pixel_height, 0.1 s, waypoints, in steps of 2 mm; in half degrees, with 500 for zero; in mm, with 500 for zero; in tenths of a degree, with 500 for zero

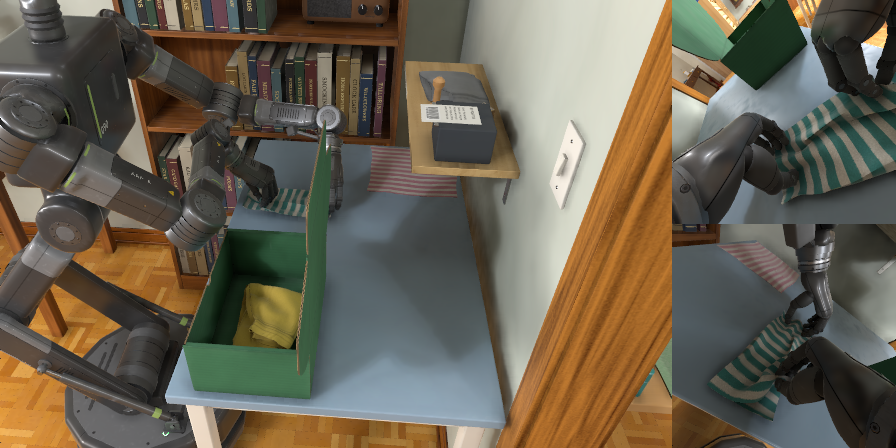R -183 830 1157, 0 99 10, 100 0 -4, 0, tips 16 42 123, 21 56 126, 4 56 125, -12 51 122, -28 52 109. L -24 847 1151, 1 100 -1, 9 1 100, 39, tips 15 -18 124, 21 -73 125, 4 -73 125, -13 -67 122, -28 -70 110. Base. Camera 1623, 1 62 78, 100 -1 0

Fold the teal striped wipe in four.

R261197395497500503501t501507497i500492497m500497499r500500500l500500500 L321204387500500500517t500509500i500489501m500488500r500485501l500486501 B500500500
